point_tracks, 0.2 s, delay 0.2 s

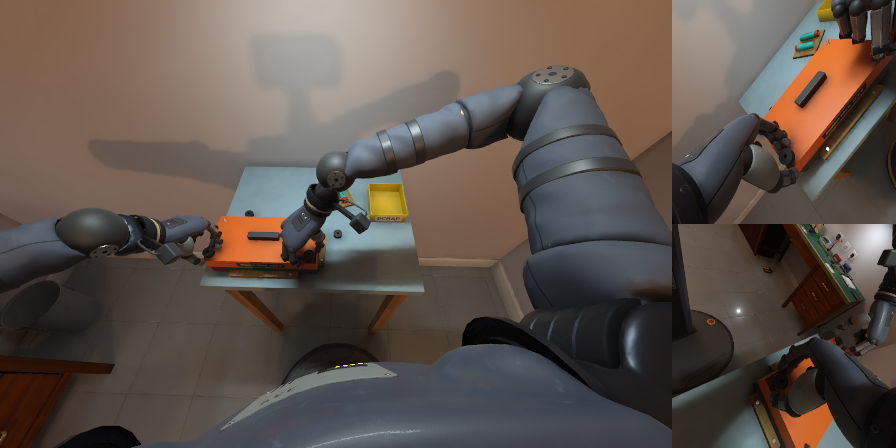R -65 72 533, 7 54 84, -84 48 -24, 34, tips 15 22 125, 23 71 126, 6 71 126, -10 39 64, -22 39 59. L -308 67 537, -3 64 77, -34 72 -61, 35, tips 15 -22 125, 24 -71 126, 6 -71 125, -10 -41 65, -22 -40 57. Base. Head -14 55. Camera 564, 0 -57 -82
0: (296.7, 226.9, 0.432)
1: (317.3, 247.5, 0.539)
2: (297.4, 259.2, 0.526)
3: (0.015, 0.022, 0.125)
4: (0.023, 0.071, 0.126)
5: (0.006, 0.071, 0.126)
6: (-0.010, 0.039, 0.064)
7: (-0.022, 0.039, 0.059)
10: (181.9, 218.0, 0.444)
11: (198.5, 260.1, 0.520)
12: (214.3, 242.1, 0.553)
13: (0.015, -0.022, 0.125)
14: (0.024, -0.071, 0.126)
15: (0.006, -0.071, 0.125)
16: (-0.010, -0.041, 0.065)
17: (-0.022, -0.040, 0.057)
base: (0.000, 0.000, 0.000)
head: (-0.243, 0.959)

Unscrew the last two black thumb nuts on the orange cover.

0: (296.3, 225.1, 0.435)
1: (318.9, 252.5, 0.532)
2: (296.3, 254.4, 0.534)
5: (0.006, 0.070, 0.126)
6: (-0.010, 0.040, 0.066)
7: (-0.021, 0.039, 0.059)
10: (182.6, 218.8, 0.443)
11: (194.6, 256.6, 0.526)
12: (217.5, 244.4, 0.550)
13: (0.015, -0.022, 0.124)
16: (-0.010, -0.040, 0.066)
17: (-0.021, -0.040, 0.059)
